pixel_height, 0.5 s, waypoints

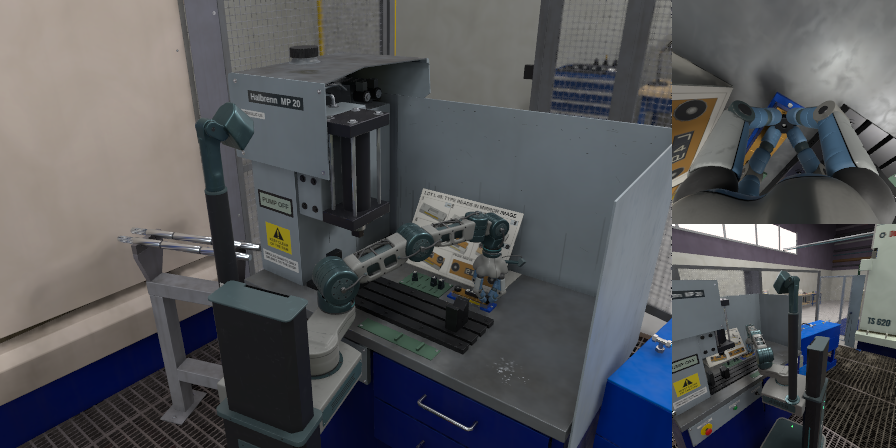R 472 999 1559, -1 100 -1, -81 -1 -58, 18, tips 0 -18 156, 18 0 157, 0 19 157, -19 0 157. Base. Camera 1034, -2 42 91, 100 4 0

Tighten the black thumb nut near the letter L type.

R487292047500469500507t500497500i503500500m500503500r497500500 B500500500
